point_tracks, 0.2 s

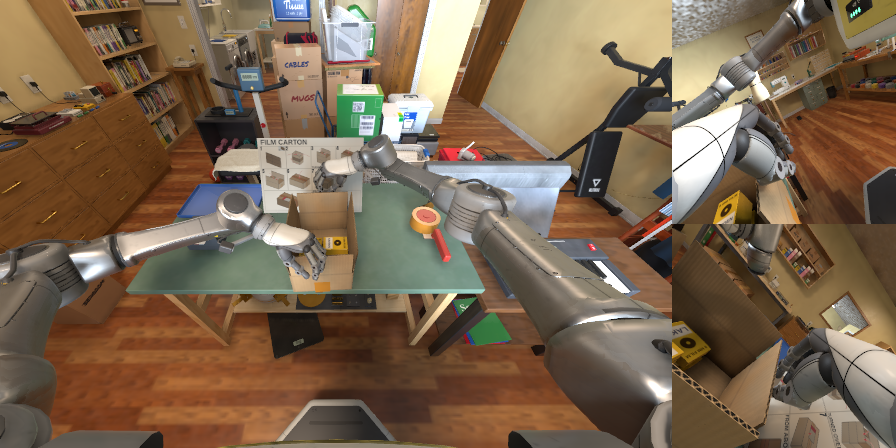R -38 -119 793, -35 51 79, -94 -16 -31, 10, tips 16 37 135, 25 63 135, 6 64 135, -11 64 131. L -64 123 560, 34 82 47, -92 19 34, 10, tips 16 -37 135, 25 -64 135, 6 -63 136, -11 -64 131. Base. Head 0 46. Camera 1467, 0 -69 -72
0: (336.2, 165.2, 0.698)
1: (328.4, 190.2, 0.797)
2: (320.2, 188.4, 0.788)
3: (0.016, 0.037, 0.135)
4: (0.025, 0.063, 0.135)
5: (0.006, 0.064, 0.135)
6: (-0.011, 0.064, 0.131)
10: (288.3, 234.1, 0.505)
11: (304.1, 273.0, 0.565)
12: (314.7, 271.7, 0.555)
13: (0.016, -0.037, 0.135)
14: (0.025, -0.064, 0.135)
15: (0.006, -0.063, 0.136)
16: (-0.011, -0.064, 0.131)
base: (0.000, 0.000, 0.000)
head: (-0.001, 0.798)

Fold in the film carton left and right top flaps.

0: (335.8, 171.1, 0.678)
1: (328.8, 197.5, 0.774)
2: (320.2, 195.8, 0.766)
3: (0.016, 0.036, 0.135)
5: (0.006, 0.064, 0.136)
6: (-0.011, 0.065, 0.132)
10: (292.2, 225.5, 0.525)
11: (306.2, 262.4, 0.592)
12: (316.5, 261.3, 0.582)
13: (0.016, -0.038, 0.135)
15: (0.006, -0.063, 0.135)
base: (0.000, 0.000, 0.001)
